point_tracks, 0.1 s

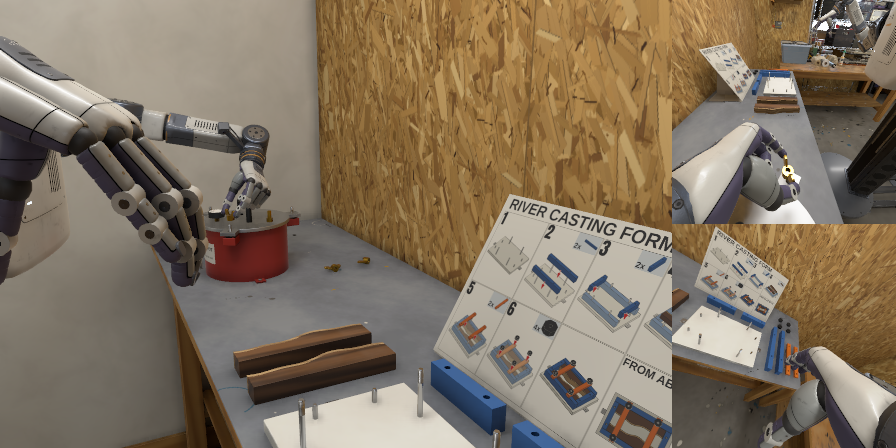R -152 24 342, 2 97 24, 99 -5 11, 96, tips 15 -12 123, 21 106 124, 4 106 125, -13 107 122, -28 104 102. L -239 -30 1260, -46 86 -22, -63 -14 76, 25, tips 15 -19 124, 15 -73 125, 7 -45 63, -10 -42 56, -22 -42 51. Camera 450, -2 -97 -24
0: (63.7, 60.9, 0.313)
1: (-8.3, 266.8, 0.335)
2: (185.9, 256.2, 0.348)
3: (0.015, -0.012, 0.123)
4: (0.021, 0.106, 0.124)
5: (0.004, 0.106, 0.125)
6: (-0.013, 0.107, 0.122)
7: (-0.028, 0.104, 0.102)
10: (256.5, 166.1, 1.286)
11: (226.1, 208.6, 1.277)
12: (235.7, 211.0, 1.242)
13: (0.015, -0.019, 0.124)
14: (0.015, -0.073, 0.125)
15: (0.007, -0.045, 0.063)
16: (-0.010, -0.042, 0.056)
17: (-0.022, -0.042, 0.051)

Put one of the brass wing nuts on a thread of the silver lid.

0: (62.7, 60.9, 0.312)
1: (-9.3, 267.1, 0.335)
2: (185.1, 256.5, 0.348)
10: (256.3, 168.1, 1.287)
11: (226.6, 210.3, 1.271)
12: (232.7, 212.0, 1.249)
13: (0.016, -0.031, 0.122)
14: (0.016, -0.062, 0.124)
16: (-0.011, -0.041, 0.057)
17: (-0.021, -0.041, 0.051)
